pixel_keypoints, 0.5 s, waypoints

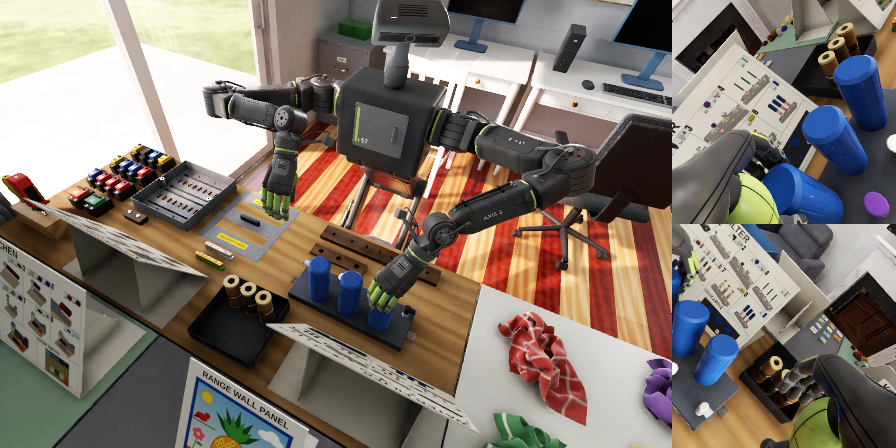R -129 -45 897, -6 69 72, -20 70 -69, 53, tips 15 13 124, 21 81 125, 4 80 125, -12 81 122, -28 83 109. L 123 177 841, -5 69 72, 83 -38 42, 51, tips 16 -14 125, 21 -79 125, 4 -80 125, -12 -73 122, -28 -76 109. Base. Camera 891, 5 -69 -72

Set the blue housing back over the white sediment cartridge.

R449420501455460503447490497t500500500m500501500r500500500l500500500 L558562500560605484539605514t501460489i499522495m501513496r500502500l500500500 B500500500
